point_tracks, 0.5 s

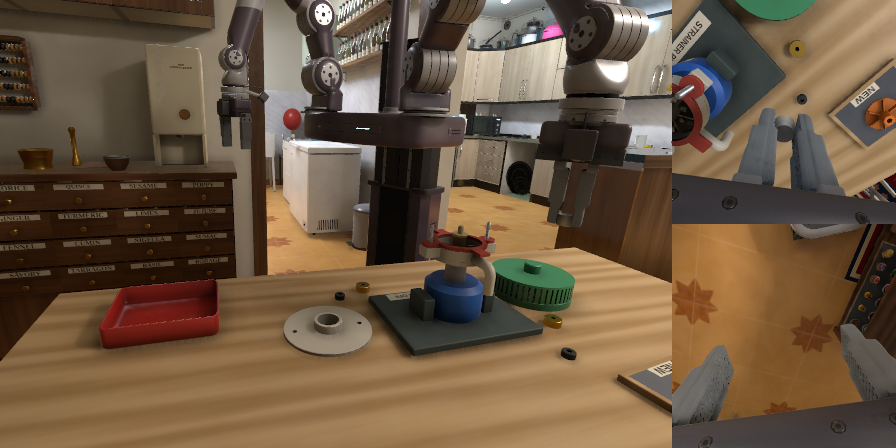R -286 -230 1064, -3 96 27, 70 22 -68, 94. L 316 -13 511, -4 96 28, 82 19 -54, 18. Base. Camera 305, 3 -96 -27
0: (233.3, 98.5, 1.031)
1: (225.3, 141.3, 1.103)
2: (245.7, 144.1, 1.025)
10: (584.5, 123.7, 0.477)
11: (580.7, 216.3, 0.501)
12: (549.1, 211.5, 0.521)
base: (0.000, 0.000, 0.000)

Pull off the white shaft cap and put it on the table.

0: (233.3, 98.5, 1.030)
1: (225.4, 141.3, 1.102)
2: (245.8, 144.0, 1.024)
10: (613.3, 202.4, 0.490)
11: (601.9, 287.6, 0.518)
12: (584.4, 283.6, 0.529)
